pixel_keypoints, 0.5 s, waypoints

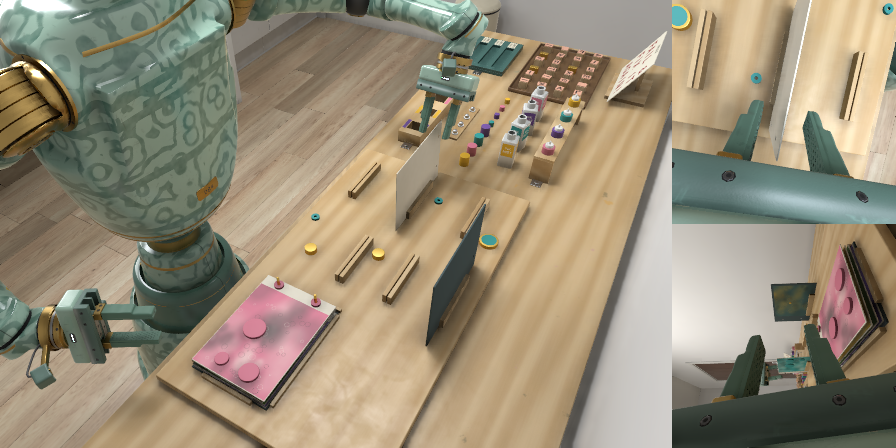R -282 153 840, 100 -2 0, 2 85 53, 40. L 205 -195 1147, -20 91 37, -85 -34 39, 40. Base. Camera 813, -3 -73 -69

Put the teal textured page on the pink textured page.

R246616414323545449337604416 L612273502592359495602363509 B500500500
